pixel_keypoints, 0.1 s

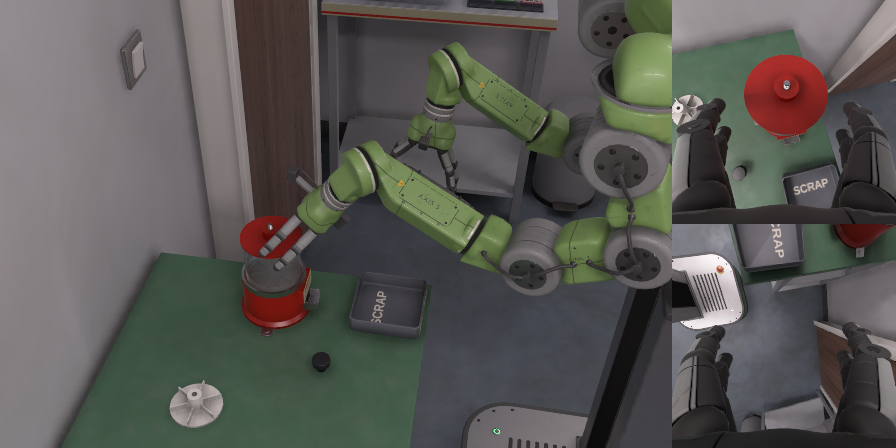R 169 -91 1677, -19 81 55, -93 -33 15, 126, tips 18 -74 147, 18 74 147, -18 74 147, -18 -74 147. L -83 19 1527, -53 44 72, 44 -58 68, 126, tips 18 74 147, 18 -74 147, -18 -74 147, -18 74 146. Base. Camera 1212, -1 -76 -65

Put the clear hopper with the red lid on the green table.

R595356500 L481478513466486512429555513t500500500i500500500m500500500r500500500 B500500500
